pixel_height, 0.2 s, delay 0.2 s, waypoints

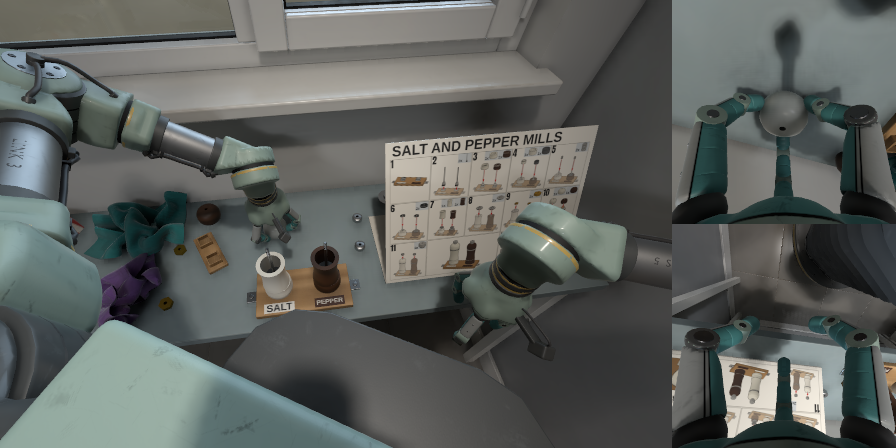R 239 525 196, 0 100 0, -97 0 22, 63, tips 0 -40 147, 34 20 147, -34 20 146. L -150 590 448, -2 98 21, -50 17 -85, 51, tips 0 33 146, 29 -16 146, -28 -18 146. Base. Head 21 52. Camera 612, 0 79 61, 100 0 0

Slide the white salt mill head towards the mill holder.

R471317088499501500501t500499500i500500500m499500500 L274220043500500500511t500507500i506496500m494497500 B500500500 E498500
